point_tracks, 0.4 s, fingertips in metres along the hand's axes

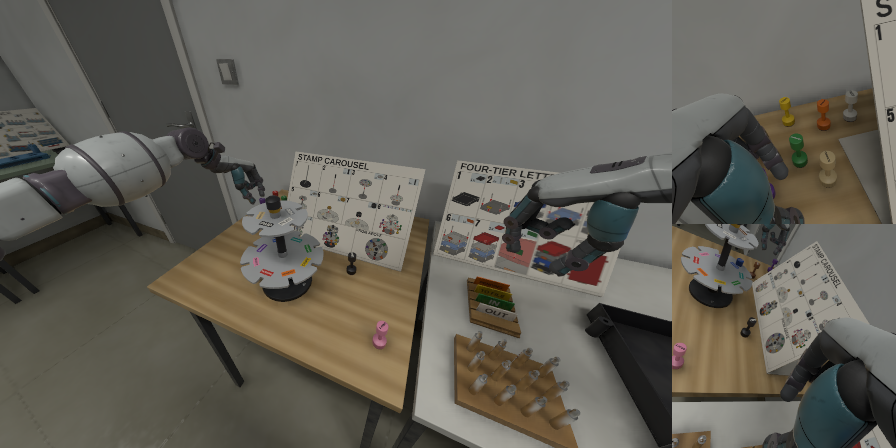R 318 45 353, 0 82 58, -59 -46 66, 23, tips 21 28 154, 23 88 155, 8 54 92. L -286 -103 804, 34 83 44, -29 54 -79, 19, tips 21 -30 153, 23 -86 155, 9 -54 92. Base. Head 22 35. Camera 498, 0 -82 -57
0: (585.9, 181.5, 0.284)
1: (553.3, 259.5, 0.339)
2: (521.2, 244.6, 0.367)
3 thumb: (0.021, 0.028, 0.154)
4 index: (0.023, 0.088, 0.155)
5 middle: (0.008, 0.054, 0.092)
10: (237.6, 162.5, 0.751)
11: (252.1, 196.7, 0.788)
12: (258.3, 191.9, 0.819)
13 thumb: (0.021, -0.030, 0.153)
14 index: (0.023, -0.086, 0.155)
15 middle: (0.009, -0.054, 0.092)
base: (0.000, 0.000, 0.000)
head: (0.392, 0.609)

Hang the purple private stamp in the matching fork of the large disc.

0: (586.0, 181.4, 0.284)
1: (553.3, 259.4, 0.339)
2: (521.3, 244.6, 0.367)
3 thumb: (0.021, 0.028, 0.153)
4 index: (0.023, 0.088, 0.154)
5 middle: (0.008, 0.054, 0.093)
10: (234.1, 159.2, 0.800)
11: (250.1, 190.6, 0.846)
12: (254.0, 186.0, 0.878)
13 thumb: (0.021, -0.030, 0.154)
14 index: (0.022, -0.085, 0.155)
15 middle: (0.008, -0.054, 0.092)
